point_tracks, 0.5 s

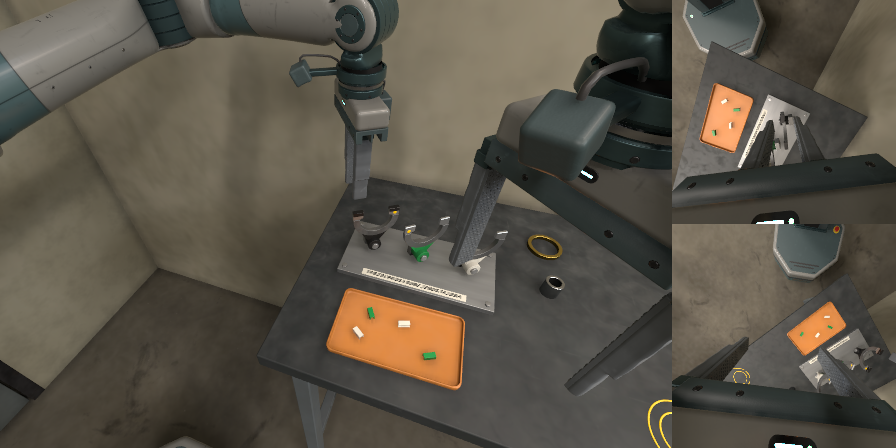R 159 73 303, 0 72 69, -43 -62 65, 128. L 35 -71 605, 0 72 69, -24 -67 70, 36. Camera 552, 0 -72 -69
0: (581.8, 201.1, 0.220)
1: (591.4, 382.4, 0.254)
2: (459.1, 248.8, 0.351)
10: (357.7, 119.8, 0.522)
11: (350.4, 173.8, 0.624)
12: (359.2, 192.5, 0.585)

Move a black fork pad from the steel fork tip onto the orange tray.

0: (581.3, 200.9, 0.220)
1: (590.9, 382.3, 0.254)
2: (458.7, 248.7, 0.351)
10: (358.1, 126.7, 0.527)
11: (351.2, 179.0, 0.630)
12: (359.4, 197.9, 0.591)
